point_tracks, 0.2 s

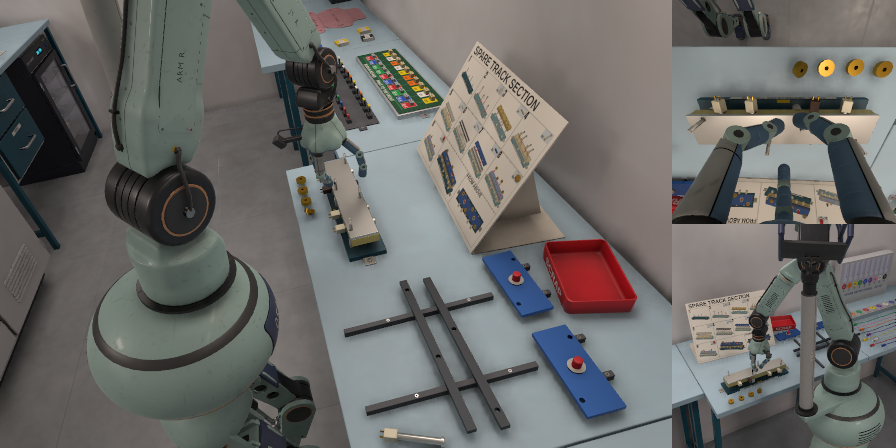R -13 -98 1027, 13 76 64, 31 -64 70, 50, tips 0 -8 146, 17 10 150, -61 36 146. Base. Camera 677, -13 -76 -63
0: (321.2, 129.1, 0.951)
1: (324.0, 187.4, 1.003)
2: (334.2, 168.9, 1.052)
3: (0.000, -0.008, 0.146)
4: (0.017, 0.010, 0.150)
5: (-0.061, 0.036, 0.146)
base: (0.000, 0.000, 0.000)

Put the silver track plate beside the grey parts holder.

0: (321.3, 129.1, 0.951)
1: (324.7, 186.4, 1.005)
2: (333.7, 169.9, 1.049)
4: (0.008, 0.004, 0.147)
